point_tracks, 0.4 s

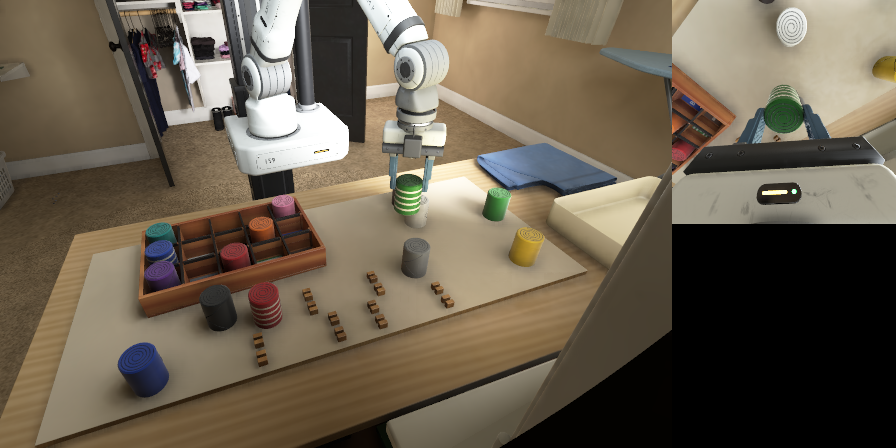R 148 -82 728, 3 80 59, 97 11 -20, 53. Base. Camera 559, -2 -80 -59
0: (413.9, 125.0, 0.657)
1: (390.1, 180.8, 0.736)
2: (426.5, 183.8, 0.721)
base: (0.000, 0.000, 0.000)

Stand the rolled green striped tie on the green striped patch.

0: (360.0, 129.7, 0.643)
1: (343.2, 186.2, 0.720)
2: (375.5, 189.2, 0.707)
